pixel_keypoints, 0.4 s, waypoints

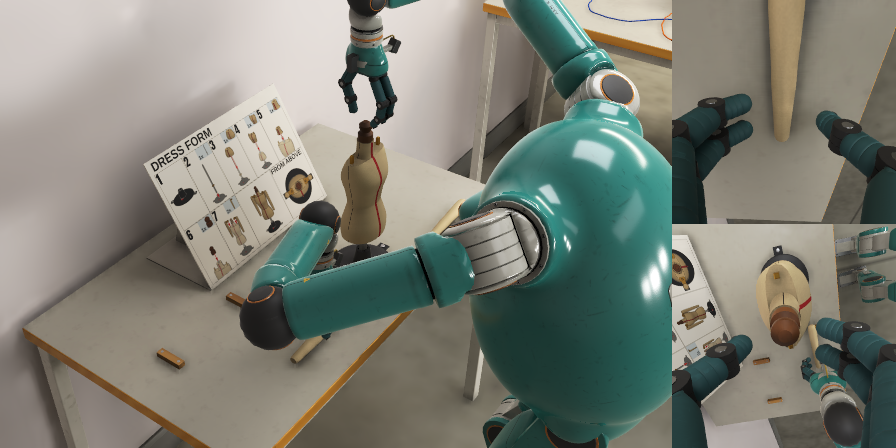R 57 -215 1629, 1 79 61, 70 43 -57, 49, tips 0 -34 145, 12 33 147, -12 33 147. L -46 193 1629, -7 85 52, 81 36 -47, 49, tips 0 34 146, 12 -32 146, -12 -32 146. Base. Camera 1915, 0 -80 -60

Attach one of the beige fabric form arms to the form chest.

R529247500515323501543342499i500500500m500500500 L478594513485677515464660510t500492500i500508500m500508500
